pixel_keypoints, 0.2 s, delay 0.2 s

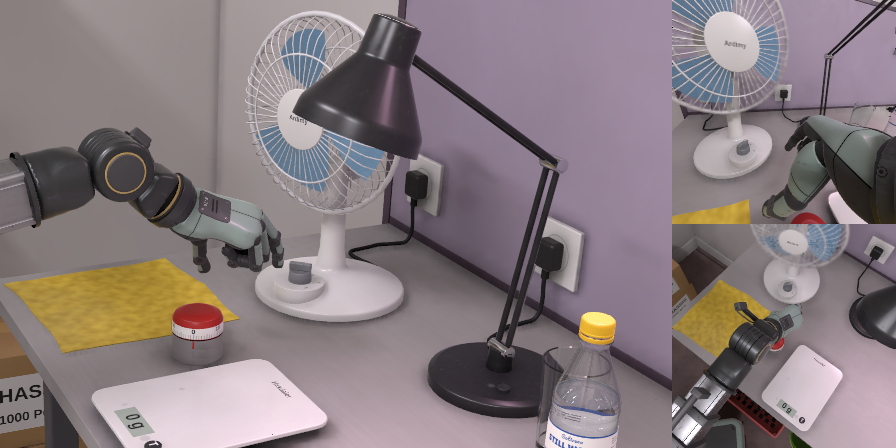R -119 47 1393, 7 65 76, 100 -6 -4, 52, tips 15 1 124, 15 92 125, 6 44 74, -10 41 66. Camera 625, 6 -94 -34

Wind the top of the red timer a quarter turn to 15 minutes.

R380436495357562474412552486t500501500i500500500m500500500r500500499
